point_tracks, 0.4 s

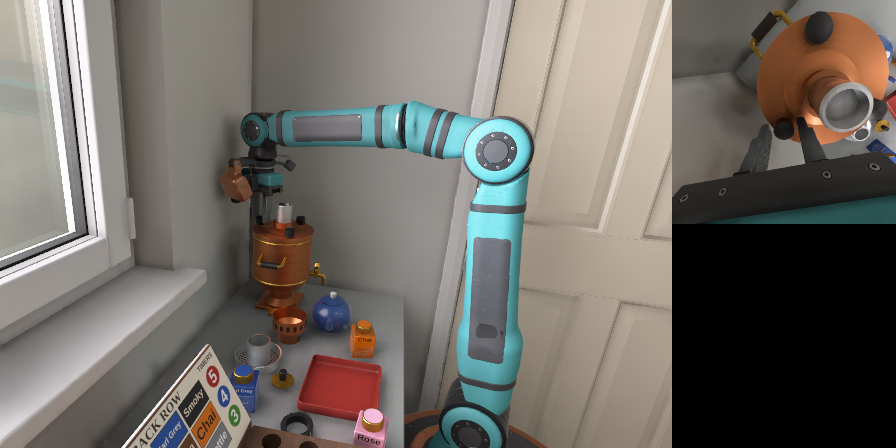R -199 -20 1050, -8 95 30, 77 25 -58, 34. Camera 558, 8 -95 -30
0: (260.7, 170.3, 1.014)
1: (253.0, 212.9, 1.066)
2: (266.5, 217.8, 1.035)

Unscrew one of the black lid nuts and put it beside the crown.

0: (260.6, 170.8, 1.014)
1: (257.1, 214.9, 1.056)
2: (262.1, 216.7, 1.045)
